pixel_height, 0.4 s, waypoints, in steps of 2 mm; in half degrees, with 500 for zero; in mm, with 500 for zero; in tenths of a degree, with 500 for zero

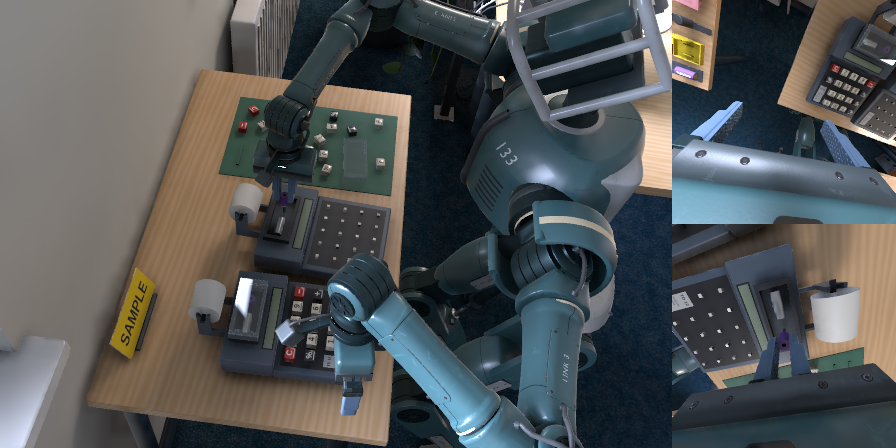R -29 1066 891, 0 100 0, -99 0 17, 15. L 76 897 442, 0 100 0, -4 0 100, 110. Base. Camera 1963, 5 79 61, 100 -7 0

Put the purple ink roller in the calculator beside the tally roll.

R284197442500499500490 B500500500
